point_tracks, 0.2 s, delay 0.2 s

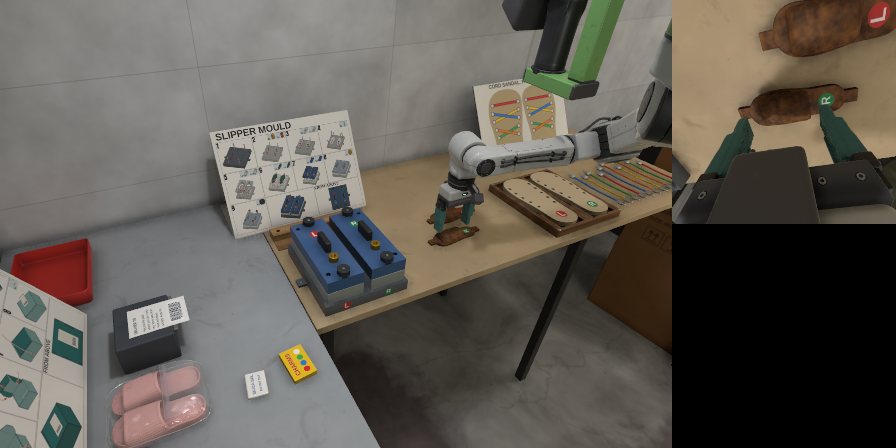R 324 -4 1197, -1 81 58, 91 -24 35, 83. Base. Camera 717, 1 -81 -58
0: (458.8, 184.4, 1.127)
1: (436.0, 226.0, 1.179)
2: (465.7, 217.4, 1.215)
base: (0.000, 0.000, 0.000)

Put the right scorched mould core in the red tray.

0: (457.1, 195.4, 1.145)
1: (434.7, 235.8, 1.197)
2: (464.0, 227.1, 1.233)
